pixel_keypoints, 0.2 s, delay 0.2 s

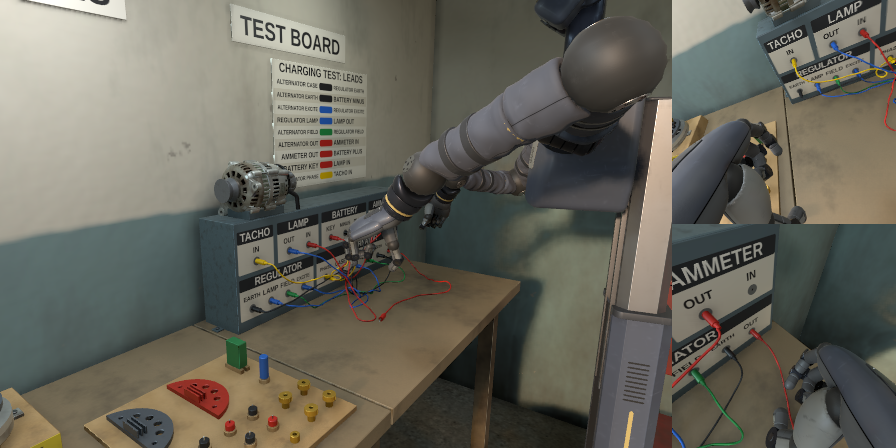R 276 21 1438, -45 88 13, 23 -3 97, 12, tips 17 28 106, 17 66 108, 7 43 74, -10 41 66, -22 39 60. L 72 80 855, 8 92 39, 92 8 -38, 42, tips 15 -8 118, 15 -85 118, 6 -44 75, -10 -40 66, -21 -39 59. Base. Camera 496, 0 -98 -21

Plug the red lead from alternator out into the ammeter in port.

R596464441582518431579516441t500500500i500500500m500500499r500500499l500500500 L533474500549563501522557499t500500500i500500500m500500500r500500500l500500500 B500500500
